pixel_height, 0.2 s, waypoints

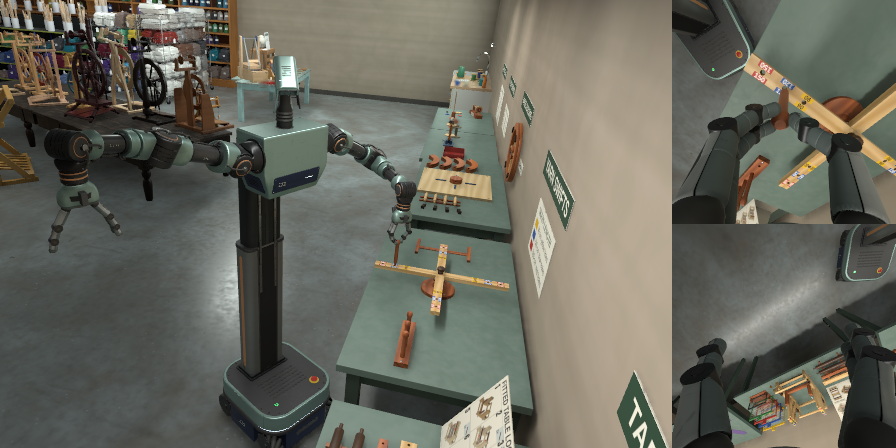R -587 574 1049, 0 100 0, 70 0 71, 126, tips 0 -75 146, 12 74 147, -12 74 147. L 323 955 1850, -3 100 -3, 95 3 31, 9, tips 0 13 144, 12 -11 146, -12 -16 146. Base. Camera 1170, 2 43 90, 100 -5 0

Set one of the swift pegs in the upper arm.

R085237595 L397241205500500500491t500473483i500522489m500525489 B501500500
